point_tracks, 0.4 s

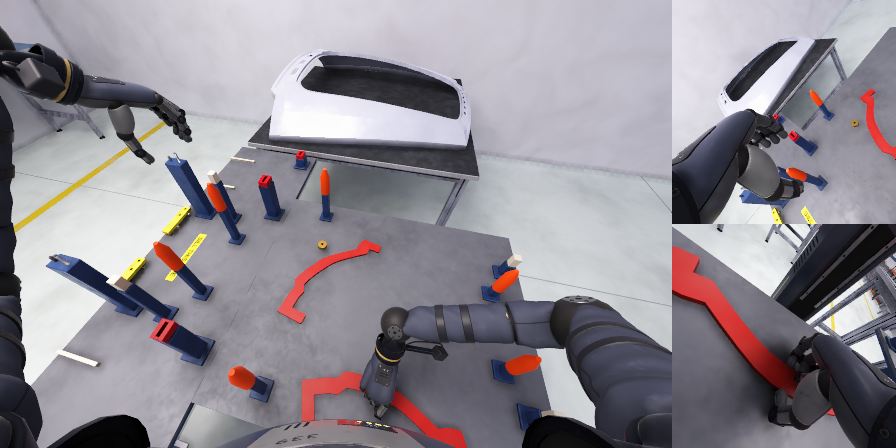R 114 426 624, 0 64 76, -35 72 -60, 18, tips 16 23 106, 17 70 106, 7 43 73, -10 41 65, -21 39 58. L -320 -148 461, 5 59 81, -57 68 -46, 62, tips 15 -9 125, 21 -86 126, 4 -85 125, -12 -86 122, -28 -88 109. Base. Head 0 50. Camera 747, 0 -64 -77
0: (387.2, 383.2, 0.532)
1: (381.3, 381.6, 0.636)
2: (377.7, 398.6, 0.612)
3: (0.016, 0.023, 0.106)
4: (0.017, 0.070, 0.106)
5: (0.007, 0.043, 0.073)
6: (-0.010, 0.041, 0.065)
7: (-0.021, 0.039, 0.058)
10: (116.4, 76.3, 0.364)
11: (145.4, 156.6, 0.442)
12: (184.0, 133.3, 0.480)
13: (0.015, -0.009, 0.125)
14: (0.021, -0.086, 0.126)
15: (0.004, -0.085, 0.125)
16: (-0.012, -0.086, 0.122)
17: (-0.028, -0.088, 0.109)
base: (0.000, 0.000, 0.000)
head: (0.001, 0.874)

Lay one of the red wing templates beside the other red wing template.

0: (387.7, 382.8, 0.529)
1: (381.0, 384.5, 0.628)
2: (378.9, 394.9, 0.614)
3: (0.018, 0.044, 0.099)
4: (0.020, 0.050, 0.097)
5: (0.007, 0.043, 0.068)
6: (-0.010, 0.041, 0.061)
7: (-0.020, 0.040, 0.055)
10: (116.6, 76.2, 0.364)
11: (145.5, 156.5, 0.442)
12: (184.2, 133.2, 0.480)
13: (0.015, -0.008, 0.125)
15: (0.004, -0.086, 0.125)
